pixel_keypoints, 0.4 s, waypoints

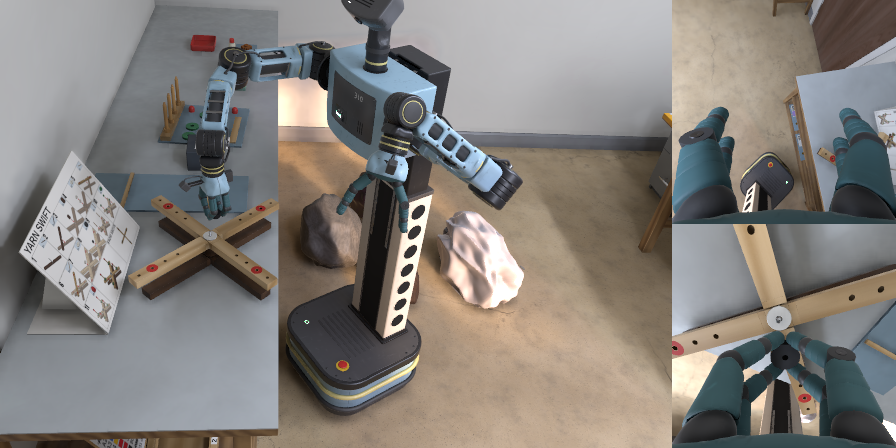R -329 -31 1700, -7 78 62, -54 -56 64, 1, tips 19 -7 130, 19 10 131, -19 11 130, -19 -8 130. L 75 -17 1270, -28 94 19, -96 -27 -3, 112, tips 19 66 131, 19 -66 131, -19 -66 131, -19 66 131. Base. Camera 1196, 7 -79 -61

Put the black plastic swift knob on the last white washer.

R377436500380493501378488498t499507497i500487494m500491496r500511495 L552401500 B500500500
